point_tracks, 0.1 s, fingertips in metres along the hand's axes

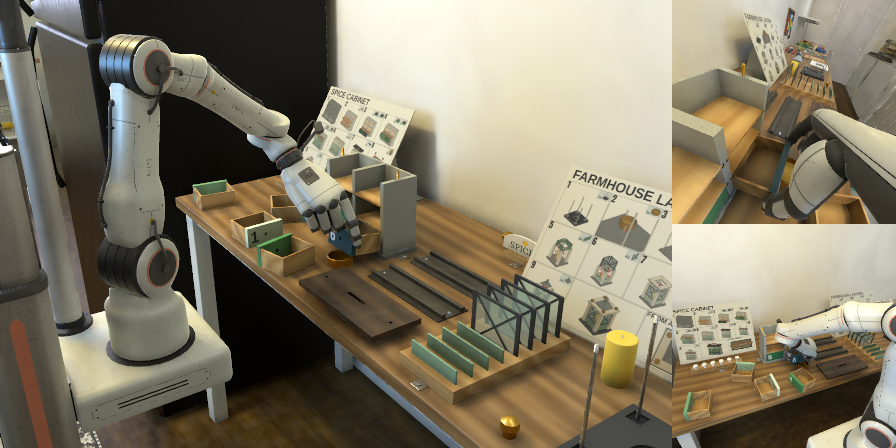R 13 19 1565, 31 79 53, 53 33 -78, 63, tips 22 10 177, 22 125 178, 9 65 89, -14 61 80, -31 59 72. Base. Camera 694, -2 -92 -39
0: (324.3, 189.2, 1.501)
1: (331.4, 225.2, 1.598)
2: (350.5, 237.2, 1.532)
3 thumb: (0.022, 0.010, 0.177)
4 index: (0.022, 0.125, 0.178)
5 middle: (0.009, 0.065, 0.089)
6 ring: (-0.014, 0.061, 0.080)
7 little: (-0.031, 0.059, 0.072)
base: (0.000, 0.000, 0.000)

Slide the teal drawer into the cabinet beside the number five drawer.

0: (327.1, 188.9, 1.506)
1: (336.1, 225.8, 1.596)
2: (351.8, 235.4, 1.543)
3 thumb: (0.023, 0.036, 0.175)
4 index: (0.023, 0.098, 0.177)
6 ring: (-0.014, 0.061, 0.079)
